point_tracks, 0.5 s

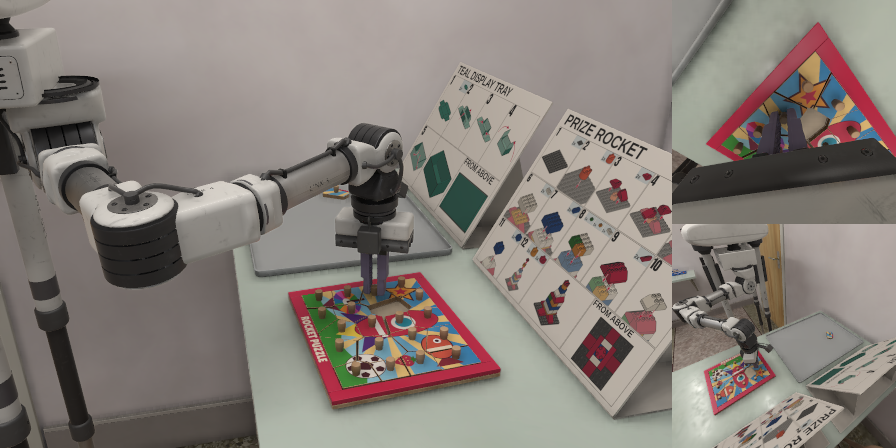R 61 96 996, 3 91 41, 96 9 -27, 11. Base. Camera 526, -2 -91 -41
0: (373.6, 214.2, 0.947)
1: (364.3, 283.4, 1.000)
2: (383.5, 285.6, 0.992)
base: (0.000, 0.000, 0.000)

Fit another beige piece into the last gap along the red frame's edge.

0: (373.3, 214.9, 0.947)
1: (360.3, 283.5, 1.002)
2: (386.9, 286.7, 0.991)
